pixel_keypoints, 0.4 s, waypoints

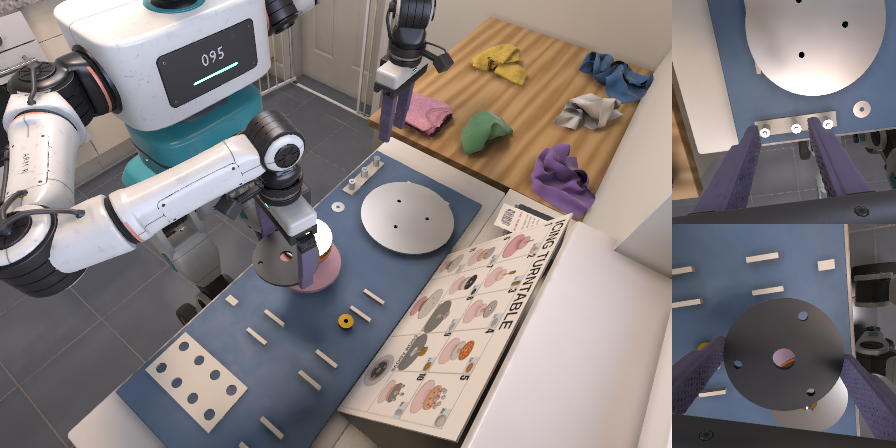R -89 55 710, -4 62 78, -58 -65 49, 119. L 126 -213 891, -4 62 78, -60 61 -51, 50. Base. Camera 746, 4 -62 -78

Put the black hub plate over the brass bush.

R463430544496518565436480514 L563285500
